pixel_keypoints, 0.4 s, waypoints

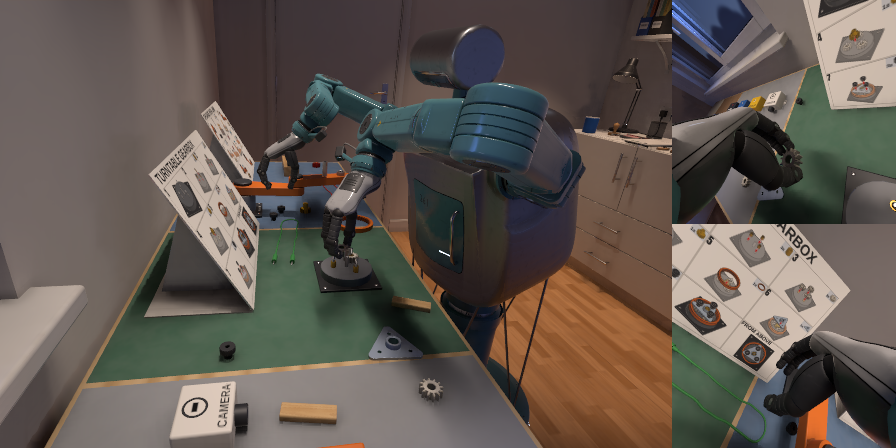R -150 -106 1037, -5 92 38, -100 -4 -5, 42, tips 15 18 124, 24 75 125, 7 75 125. L 9 41 716, -4 92 39, 51 -31 80, 27, tips 15 -23 124, 24 -63 126, 6 -67 125. Base. Camera 440, 5 -92 -38

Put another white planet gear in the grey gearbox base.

R443371500455440500430438500t500500500i500500500m500500500 L507438500508527492499537509t501491498i499506498m500502499 B487513479
